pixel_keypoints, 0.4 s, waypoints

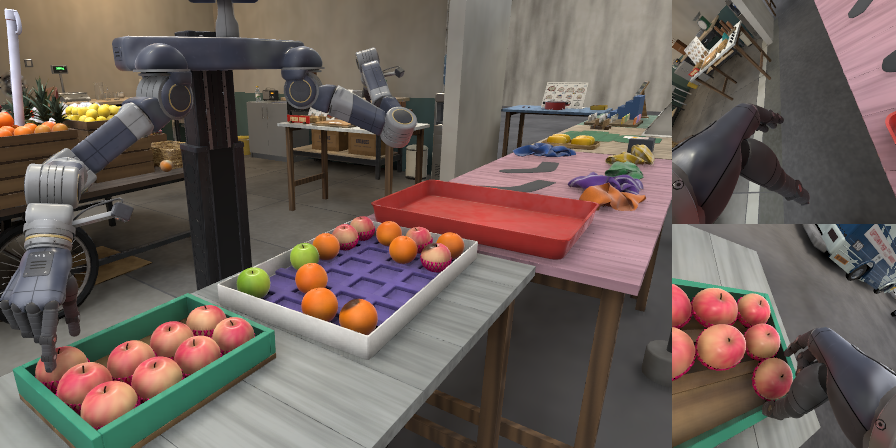R -394 173 684, 2 95 31, 16 31 -94, 51, tips 15 2 125, 14 91 126, 6 44 65, -10 41 57, -22 41 52. L 156 -367 1702, 1 95 31, -32 30 -90, 96, tips 15 12 123, 21 -106 124, 4 -106 125, -13 -107 122, -28 -104 102. Base. Camera 1257, -1 -95 -31

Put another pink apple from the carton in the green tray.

R270489582285584574281614580t500497500i500503500m500499509r500499507l501498505 L543294500538349500546344500 B500500500
